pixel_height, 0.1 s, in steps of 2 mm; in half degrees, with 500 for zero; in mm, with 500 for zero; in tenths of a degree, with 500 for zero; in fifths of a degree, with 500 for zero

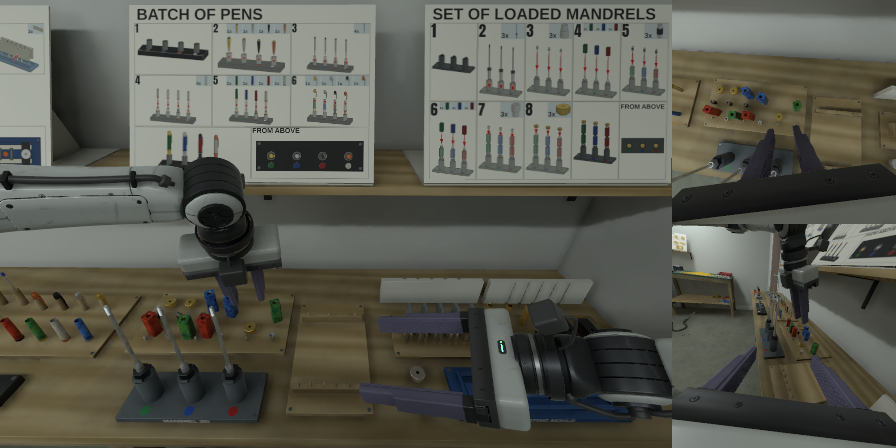R 60 367 259, -89 34 30, 31 0 95, 100. L -157 379 387, -9 93 36, 97 1 24, 34. Base. Head 4 31. Camera 1367, 0 52 86, 100 0 0

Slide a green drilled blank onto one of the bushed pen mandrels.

R379354500500500500500 L261293475501487500500
